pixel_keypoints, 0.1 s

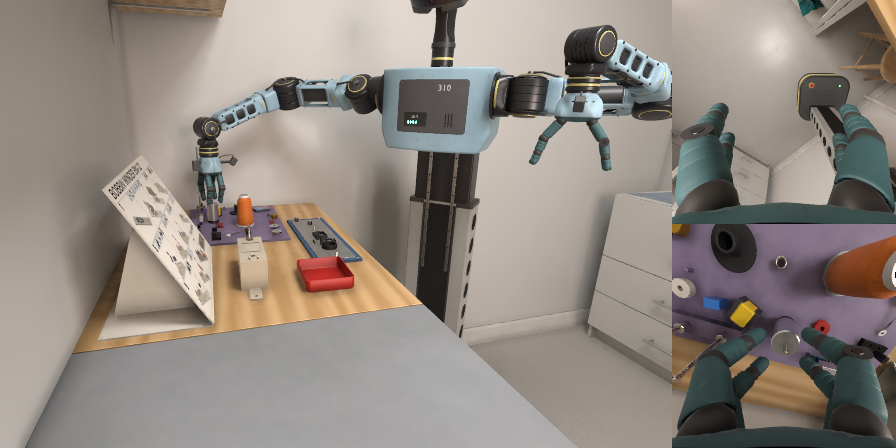R -402 -86 1345, -2 96 29, 57 25 -78, 35, tips 19 -26 131, 19 26 131, -19 26 131, -19 -26 131. L 486 -133 863, -2 96 29, -86 -16 48, 112, tips 19 66 131, 19 -66 131, -19 -66 131, -19 66 131. Base. Camera 406, 2 -96 -29

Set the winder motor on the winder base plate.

R373407500373460503379466497t500500500i500500500m500500500r500500500 L741314500696400500768408500 B500500500
